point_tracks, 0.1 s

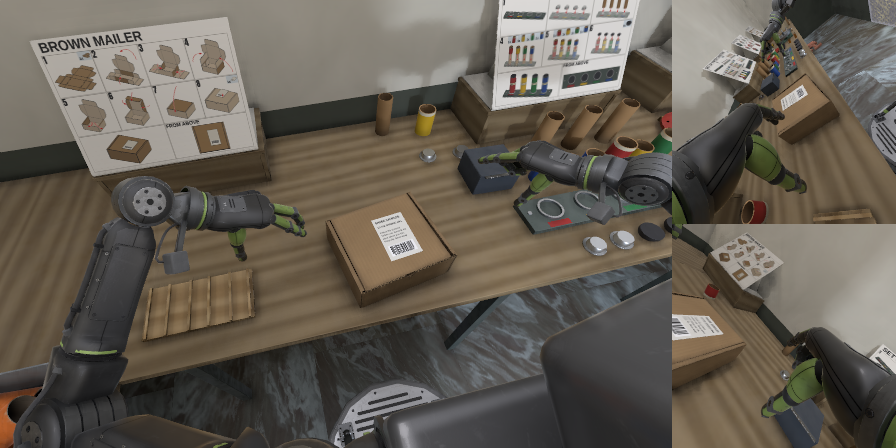R 346 -90 664, -33 25 91, -66 -75 -3, 72, tips 15 -13 123, 15 106 123, 6 43 74, -10 40 66, -21 39 60. L -120 34 587, 21 51 83, -90 43 -3, 96, tips 15 12 123, 24 -106 124, 6 -106 126, -10 -40 66, -21 -39 59. Base. Camera 686, -3 -59 -81
0: (554.9, 154.4, 0.554)
1: (514.1, 196.4, 0.665)
2: (485.8, 163.3, 0.662)
3: (0.015, -0.013, 0.123)
4: (0.015, 0.106, 0.123)
5: (0.006, 0.043, 0.074)
6: (-0.010, 0.040, 0.066)
7: (-0.021, 0.039, 0.060)
10: (240.5, 205.4, 0.487)
11: (241.9, 255.0, 0.585)
12: (298.7, 227.8, 0.589)
13: (0.015, 0.012, 0.123)
14: (0.024, -0.106, 0.124)
15: (0.006, -0.106, 0.126)
16: (-0.010, -0.040, 0.066)
17: (-0.021, -0.039, 0.059)
base: (0.000, 0.000, 0.000)

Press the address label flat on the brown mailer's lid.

done
